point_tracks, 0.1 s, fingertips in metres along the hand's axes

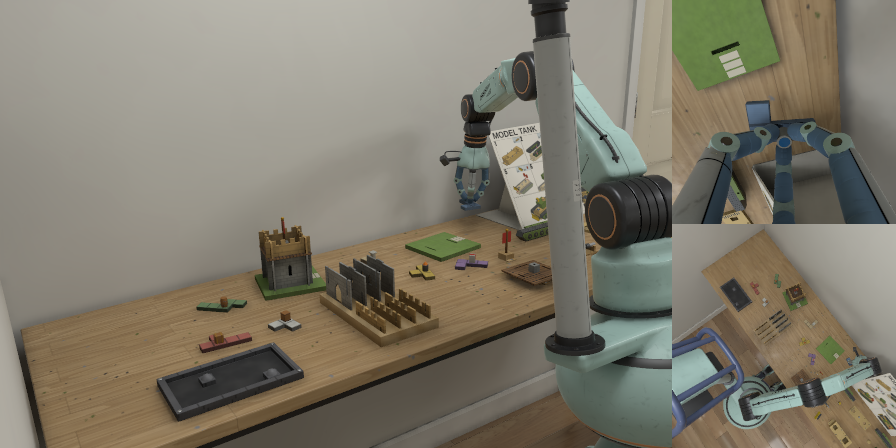R 377 -77 1772, 0 92 39, 21 -39 90, 11, tips 0 -14 147, 12 6 147, -11 6 148. Base. Camera 607, -5 -95 -31
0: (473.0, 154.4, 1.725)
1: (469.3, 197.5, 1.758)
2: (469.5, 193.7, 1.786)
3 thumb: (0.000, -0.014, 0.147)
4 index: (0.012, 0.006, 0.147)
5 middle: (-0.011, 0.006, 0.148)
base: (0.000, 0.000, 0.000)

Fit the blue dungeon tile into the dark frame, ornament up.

0: (474.4, 154.8, 1.721)
1: (470.7, 197.4, 1.759)
2: (470.9, 194.9, 1.777)
3 thumb: (0.000, -0.010, 0.145)
4 index: (-0.001, 0.002, 0.141)
5 middle: (0.002, 0.003, 0.141)
